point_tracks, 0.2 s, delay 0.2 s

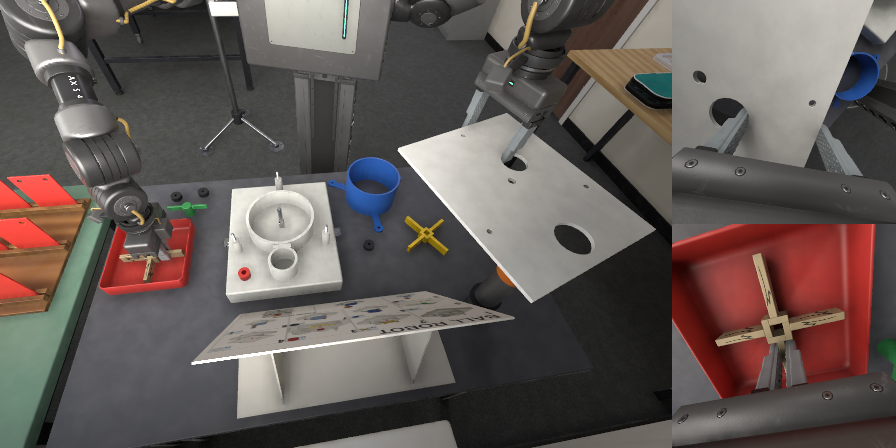R -401 68 721, -5 58 81, -15 -81 57, 7. L 262 -148 529, -5 58 82, -45 -74 50, 82. Base. Camera 667, 5 -58 -81
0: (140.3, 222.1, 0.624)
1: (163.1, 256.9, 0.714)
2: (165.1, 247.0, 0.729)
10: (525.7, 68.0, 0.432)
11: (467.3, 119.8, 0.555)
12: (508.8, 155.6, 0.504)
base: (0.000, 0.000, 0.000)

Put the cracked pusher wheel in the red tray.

0: (140.3, 222.3, 0.624)
1: (162.3, 261.4, 0.707)
2: (166.0, 243.1, 0.735)
10: (525.6, 66.3, 0.431)
11: (469.2, 121.0, 0.551)
12: (507.0, 152.7, 0.505)
